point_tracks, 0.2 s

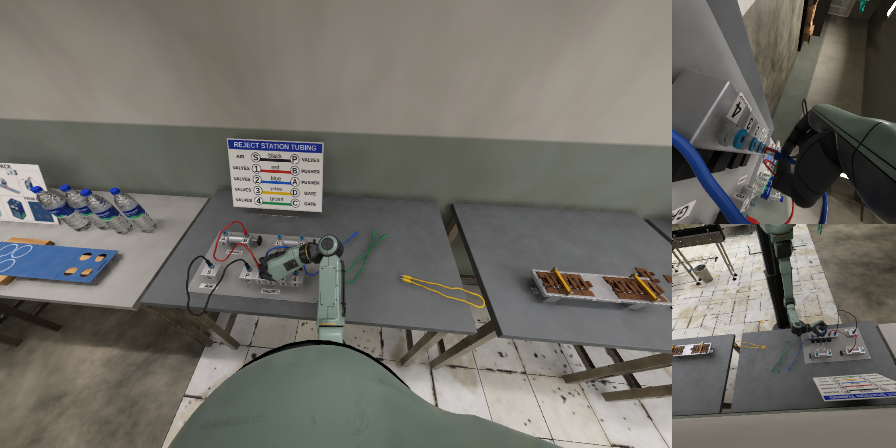R -253 137 812, -75 -11 66, -58 59 -56, 0, tips 22 42 128, 25 67 130, 8 54 75, -14 52 67. Base. Head -15 48. Camera 799, 0 -67 -74
0: (285.2, 269.2, 0.734)
1: (267.4, 259.0, 0.818)
2: (263.2, 262.8, 0.807)
3: (0.022, 0.042, 0.128)
4: (0.025, 0.067, 0.130)
5: (0.008, 0.054, 0.075)
6: (-0.014, 0.052, 0.067)
base: (0.000, 0.000, 0.000)
head: (-0.258, 0.836)

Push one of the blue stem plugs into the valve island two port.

0: (283.6, 267.7, 0.734)
1: (267.4, 259.8, 0.823)
2: (263.3, 263.7, 0.812)
3: (0.023, 0.054, 0.122)
4: (0.027, 0.055, 0.123)
